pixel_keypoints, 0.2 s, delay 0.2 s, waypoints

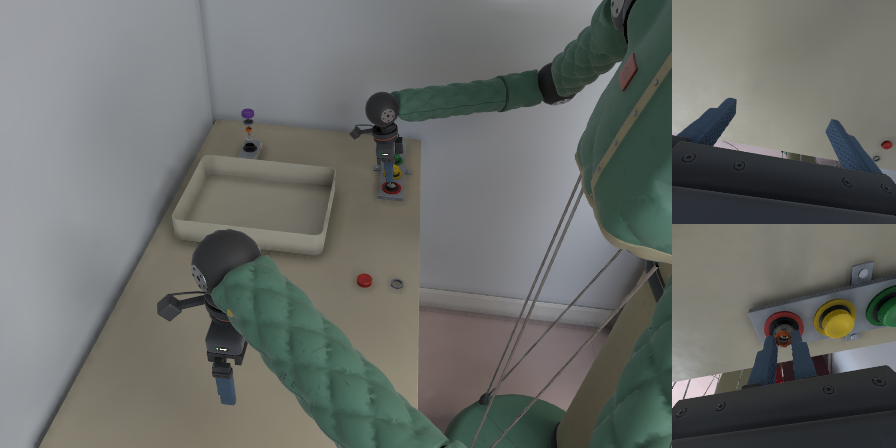R 151 -138 1613, 15 76 63, 12 -65 75, 18. L -146 207 862, -4 75 65, 12 -65 75, 110. Base. Camera 1803, 4 -75 -65

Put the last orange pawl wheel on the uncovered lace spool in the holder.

R550375503554434506554425500 L396627499412654499391762499 B500500500
